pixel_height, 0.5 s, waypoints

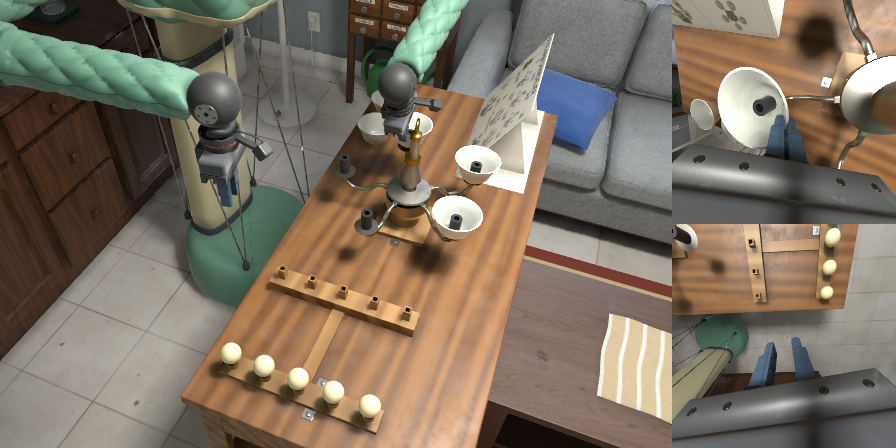R -189 749 804, 0 100 0, -20 0 -98, 22. L 182 916 1208, 18 93 32, -37 36 -85, 2. Camera 1101, 1 72 70, 100 -1 0

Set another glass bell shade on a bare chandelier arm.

R229193352 L402137177499500500518
